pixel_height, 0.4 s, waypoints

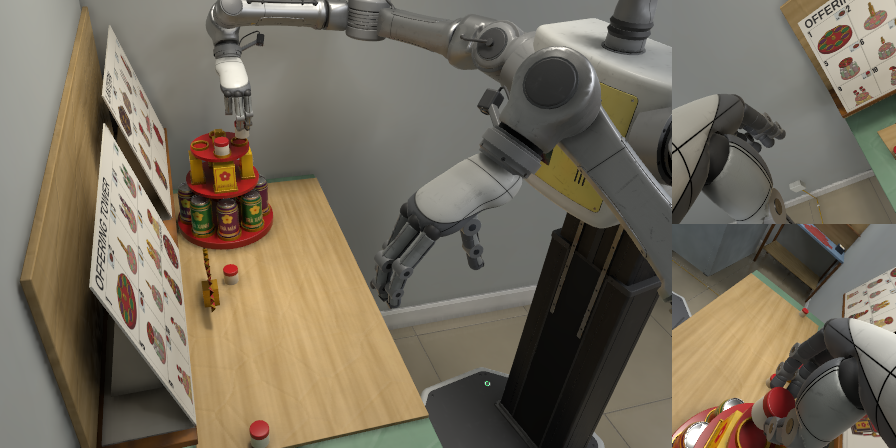R -203 638 1294, 0 100 -2, 28 -2 -96, 26, tips 15 28 134, 26 70 135, 6 71 135, -11 47 60. L 123 433 516, 0 100 0, 90 0 43, 104, tips 9 10 133, 25 -112 135, 7 -113 135, -11 -113 131. Base. Camera 948, 2 59 81, 100 -4 0

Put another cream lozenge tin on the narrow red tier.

R237123295502502500485t499517496i499491497m500491497r500499500 L429269515500500500500 B500500500
